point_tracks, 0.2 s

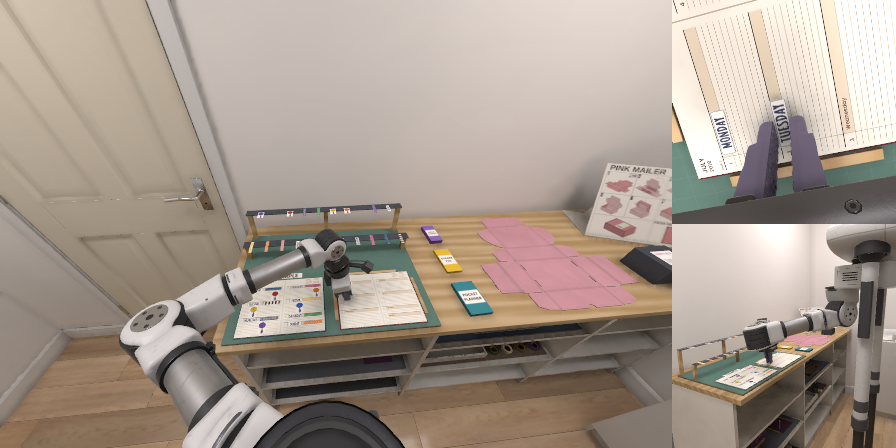R 33 219 703, 21 75 63, 9 63 -78, 12. Base. Camera 1482, 0 -78 -63
0: (337.6, 269.2, 0.628)
1: (344.8, 288.6, 0.715)
2: (346.1, 297.4, 0.691)
base: (0.000, 0.000, 0.000)

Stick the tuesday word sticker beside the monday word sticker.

0: (337.6, 269.7, 0.629)
1: (344.7, 288.1, 0.719)
2: (346.2, 298.8, 0.689)
